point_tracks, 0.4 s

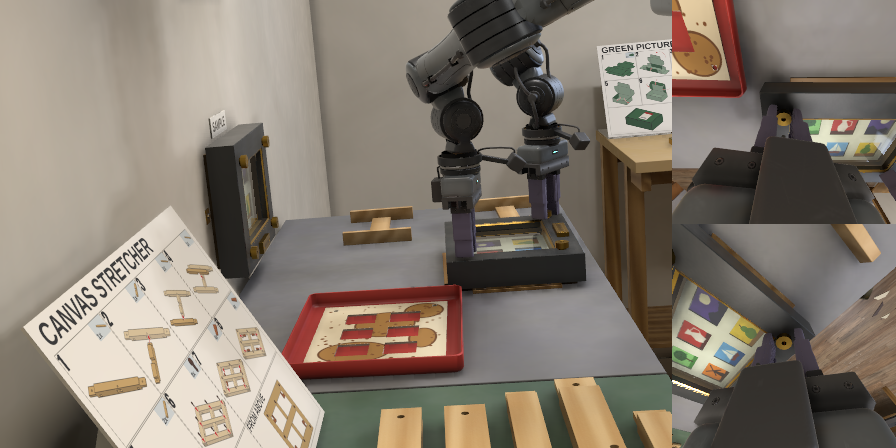R 379 -26 1786, 9 97 22, 69 -22 69, 29. L 209 37 1586, 10 97 22, 28 -24 93, 21. Base. Camera 1349, -10 -97 -22
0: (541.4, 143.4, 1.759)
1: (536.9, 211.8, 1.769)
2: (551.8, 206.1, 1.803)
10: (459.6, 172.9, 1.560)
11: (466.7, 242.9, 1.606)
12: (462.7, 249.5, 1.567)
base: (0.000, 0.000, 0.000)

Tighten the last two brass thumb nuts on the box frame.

0: (540.8, 143.5, 1.759)
1: (541.2, 210.2, 1.778)
2: (547.4, 207.8, 1.792)
10: (459.5, 173.0, 1.560)
11: (465.6, 244.6, 1.596)
12: (463.7, 247.8, 1.577)
